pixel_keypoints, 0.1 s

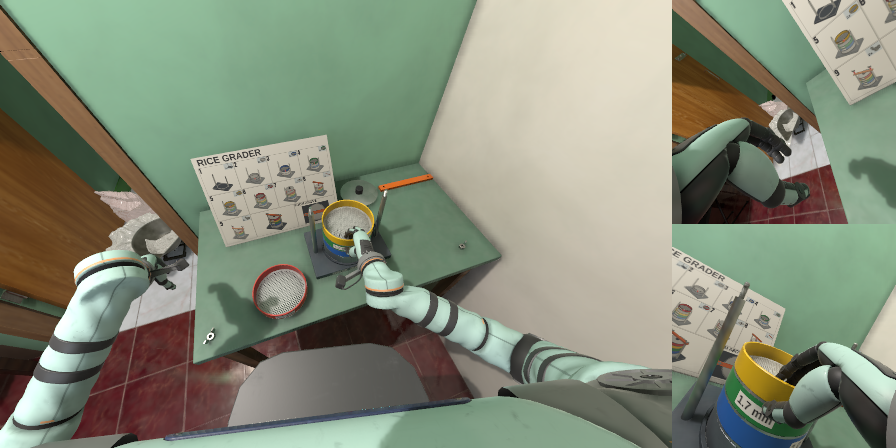R 33 52 629, -36 10 93, 11 -98 15, 22, tips 13 22 104, 18 56 105, 4 56 105. L -402 131 535, 0 61 79, 68 58 -45, 36, tips 13 -15 105, 17 -63 105, 4 -64 105. Base. Head -5 49. Camera 671, 1 -61 -79

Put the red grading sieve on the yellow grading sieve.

R532523493510538494512512496t500499500i500501500m500501500 L296542500336590503329569497t500500499m500500500 B500500500
